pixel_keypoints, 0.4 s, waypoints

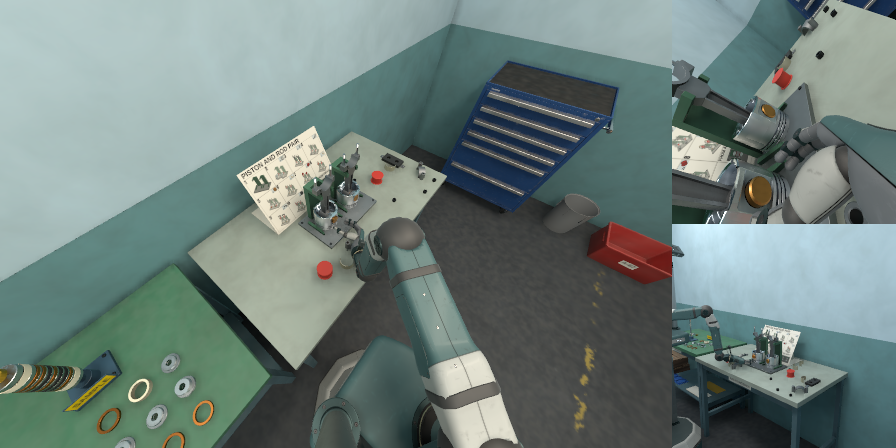R 27 4 941, -75 -54 38, 61 -35 71, 58, tips 15 6 125, 24 78 125, 6 80 125. Base. Head 40 55. Camera 841, 0 -57 -82

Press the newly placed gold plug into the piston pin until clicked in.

R526522504501501517507496491t500517500i500479500m500480500 B500500500
